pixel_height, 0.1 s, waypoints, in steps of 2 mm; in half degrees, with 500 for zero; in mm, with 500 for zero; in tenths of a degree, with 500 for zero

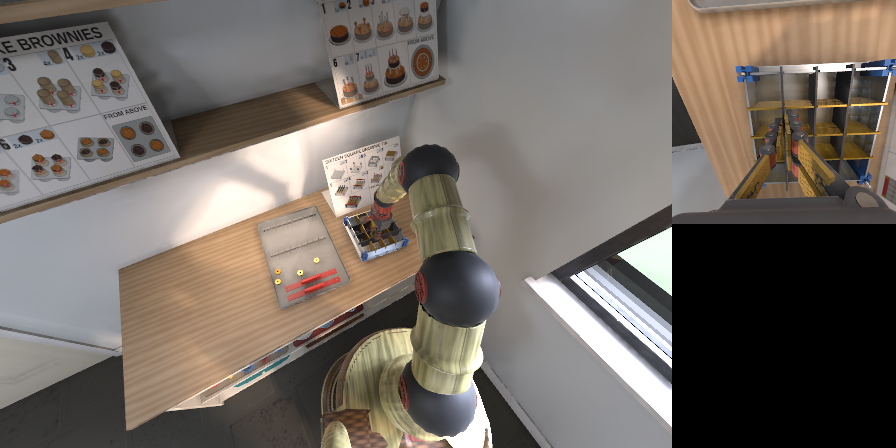R 183 973 593, 1 100 0, -36 1 93, 2. Base. Camera 1866, 0 83 56, 100 0 0

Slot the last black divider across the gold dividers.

R375236443500500500498 B500500500
